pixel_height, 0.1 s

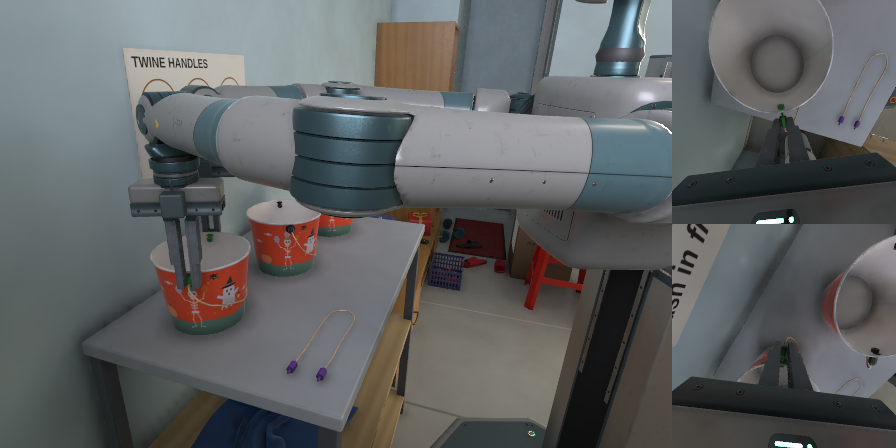R -264 328 827, 0 100 0, 99 0 12, 12. L -235 327 596, 0 100 0, 99 0 11, 12. Base. Camera 470, 1 35 94, 100 -2 0

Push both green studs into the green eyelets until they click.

R211228141500500500488 L188278142500500500494
